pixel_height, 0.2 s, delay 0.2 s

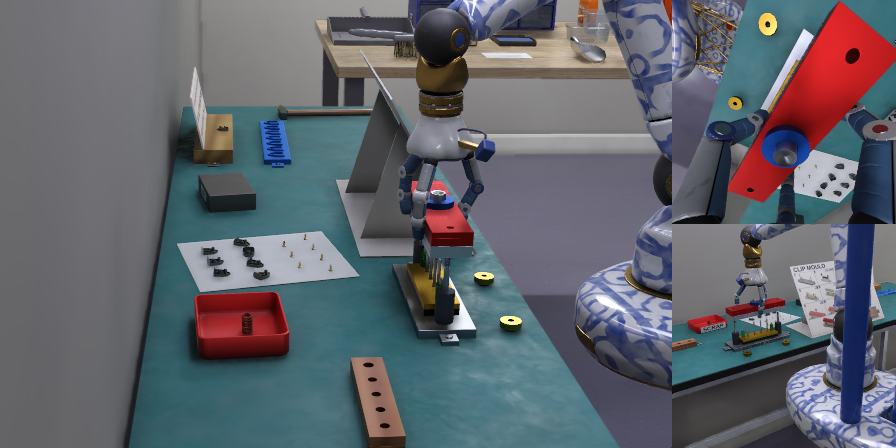R 155 490 1413, 4 100 0, -99 4 -10, 86, tips 0 -28 150, 51 36 146, -51 36 146. Base. Camera 623, 1 34 94, 100 -2 0

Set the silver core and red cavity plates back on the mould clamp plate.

R437219127499500500485t500543476i485466497m513467497 B500500500
